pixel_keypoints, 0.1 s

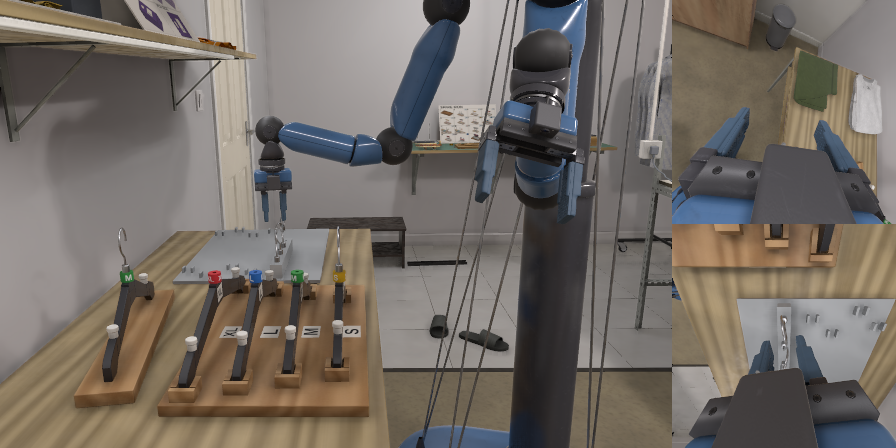R -161 -21 1476, 3 97 26, -99 6 -14, 34. L 231 -29 682, -23 90 -38, -97 -25 -1, 94. Base. Camera 528, -2 -97 -25

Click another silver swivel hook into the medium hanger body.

R436429503449495502428497503 B500500500
